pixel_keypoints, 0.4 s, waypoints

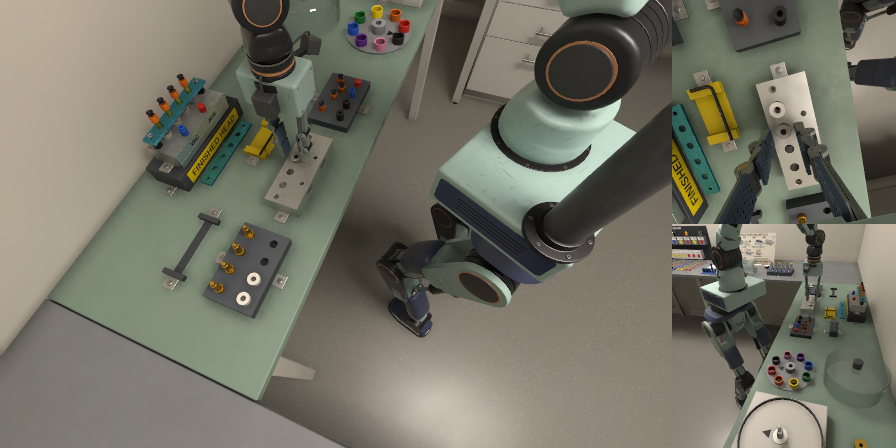R -80 -144 629, 5 43 90, 92 32 -20, 31. Camera 1430, -5 -44 -90

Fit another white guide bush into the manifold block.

R426343414430409429455422428
